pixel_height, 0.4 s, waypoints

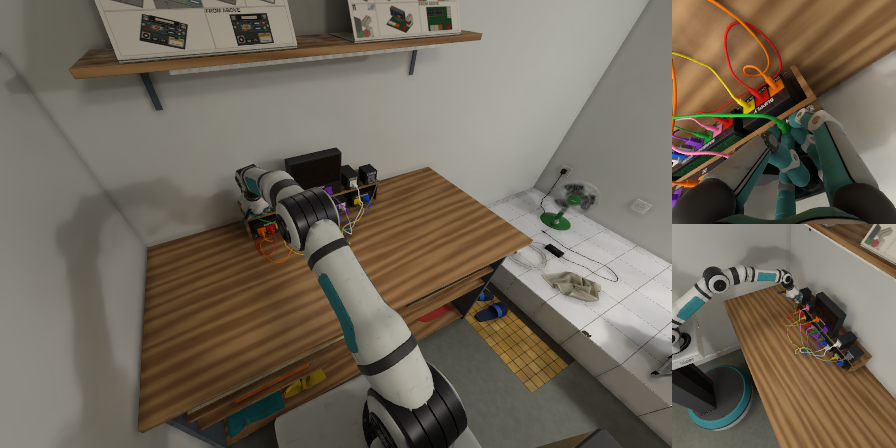R -313 675 787, -18 91 38, -40 -42 81, 25, tips 0 28 100, 18 -1 148, 9 16 149, -5 15 145, -16 -1 149. Base. Camera 835, 0 68 73, 100 0 0

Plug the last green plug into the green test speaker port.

R256214156498499499502t500500500i499499500m501498497r487494502l500499499 B500499500
